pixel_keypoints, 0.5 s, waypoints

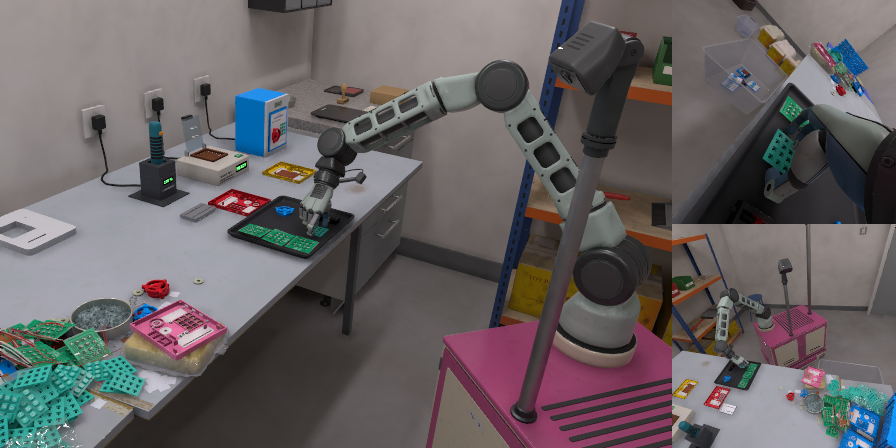R -44 19 1501, -7 89 45, -43 38 -82, 35, tips 13 7 94, 13 72 95, 5 36 62, -8 33 55, -18 33 50. Camera 688, 7 -90 -44

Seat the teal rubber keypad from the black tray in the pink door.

R484445500487504502475519498t500499500i500501500m500500500r500500500l500500501
